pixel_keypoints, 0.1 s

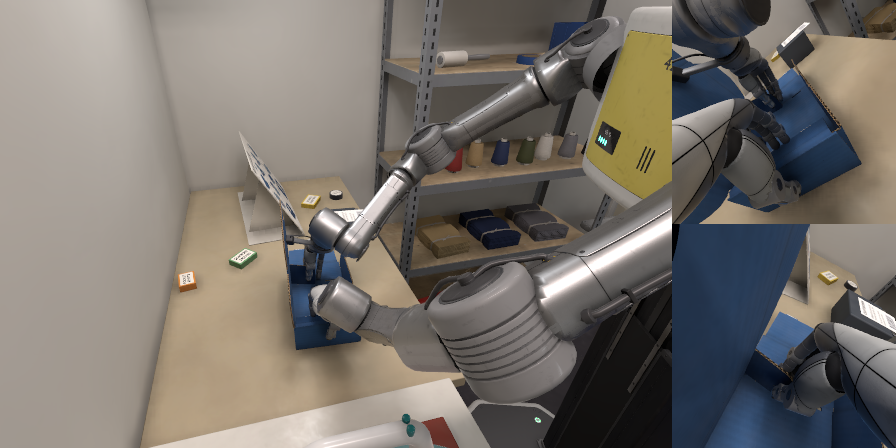R -77 146 1054, -15 90 40, -11 -42 90, 0, tips 18 44 133, 24 57 135, 7 56 135, -11 47 129. L -19 234 871, -10 79 61, 24 62 -75, 53, tips 14 -21 134, 25 -89 135, 7 -91 135, -11 -86 131. Base. Camera 700, 0 -86 -51

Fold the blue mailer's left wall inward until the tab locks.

R478523504473582503473576503t503534482i496476487m499487493r500500500 L496596506494667503488635498t500496499i499505500m500502500r500501500 B500500500
